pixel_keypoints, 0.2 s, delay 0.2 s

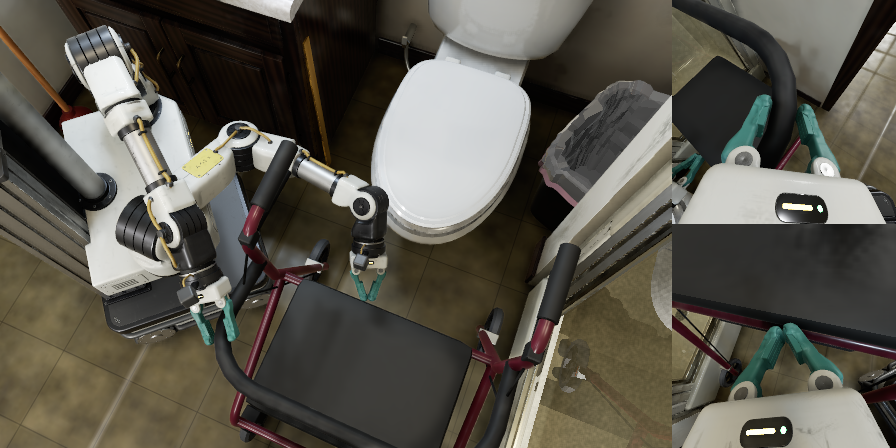R 66 146 1175, 0 97 24, -100 1 -4, 0. L -195 185 956, 29 94 17, -92 22 32, 27. Camera 1687, -4 -38 -93

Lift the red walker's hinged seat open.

R529525478535609478523610478 L364561501383660497394657507
